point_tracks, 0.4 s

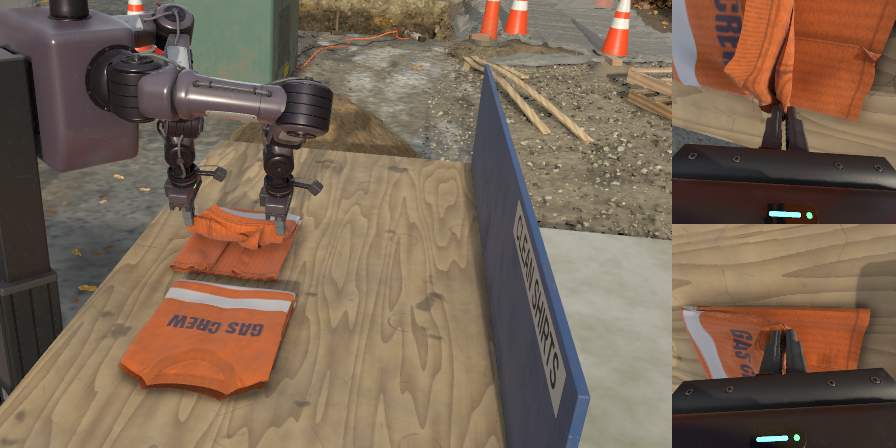R -132 12 1769, -3 75 67, -13 66 -74, 4. L -354 -11 1788, -2 75 66, -13 66 -74, 4. Base. Camera 867, 5 -90 -43
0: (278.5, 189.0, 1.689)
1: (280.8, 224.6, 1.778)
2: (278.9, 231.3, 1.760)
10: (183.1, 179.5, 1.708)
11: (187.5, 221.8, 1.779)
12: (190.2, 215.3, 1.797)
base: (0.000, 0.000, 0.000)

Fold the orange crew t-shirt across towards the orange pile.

0: (273.8, 210.6, 1.669)
1: (276.8, 243.9, 1.761)
2: (275.2, 249.9, 1.747)
10: (177.3, 200.8, 1.689)
11: (182.7, 241.1, 1.764)
12: (185.7, 233.4, 1.783)
